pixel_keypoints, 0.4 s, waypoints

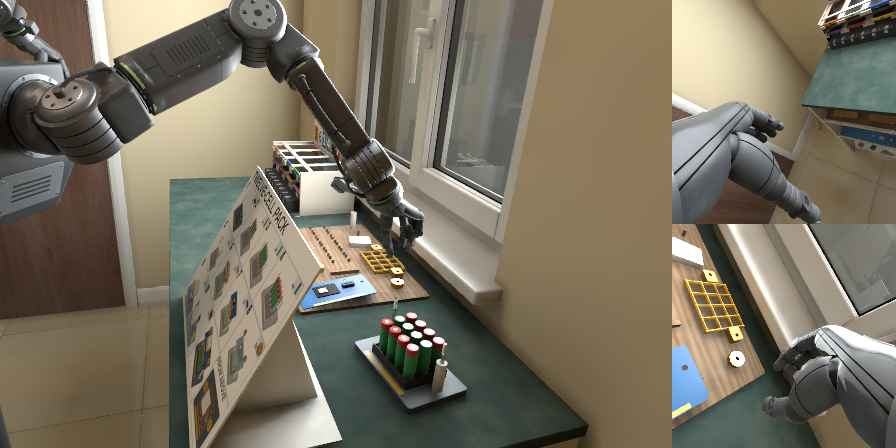R 118 45 890, 3 95 31, 71 -24 66, 30, tips 12 18 104, 20 60 105, 5 61 105, -8 33 56, -18 33 50. L -683 -333 1117, -6 93 37, -28 34 -90, 81, tips 13 10 103, 18 -89 104, 3 -90 105, -11 -90 102, -24 -88 86. Base. Camera 500, 6 -92 -38

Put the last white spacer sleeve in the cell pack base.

R536414669531498660544487664t500500500i500500500m500500500l501500499 L209213500200295500234291500 B500500500
